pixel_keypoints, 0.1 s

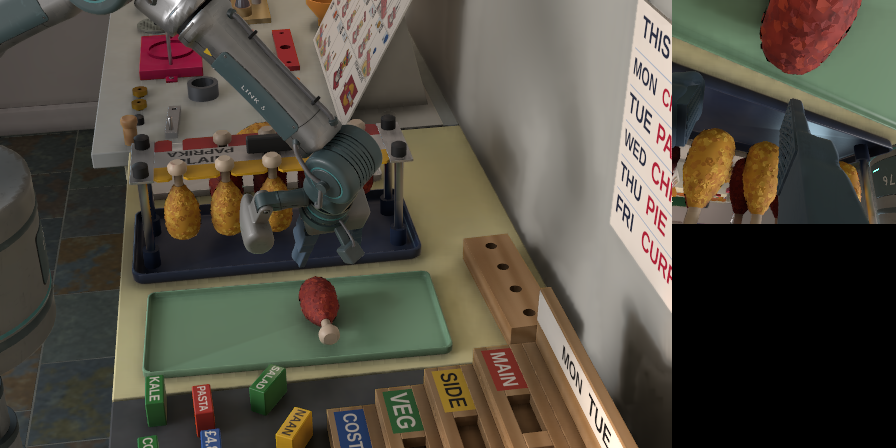R -45 42 1541, -22 47 85, -94 13 -31, 61. Camera 912, -2 -86 -52

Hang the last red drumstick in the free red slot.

R467467486491552473435562478
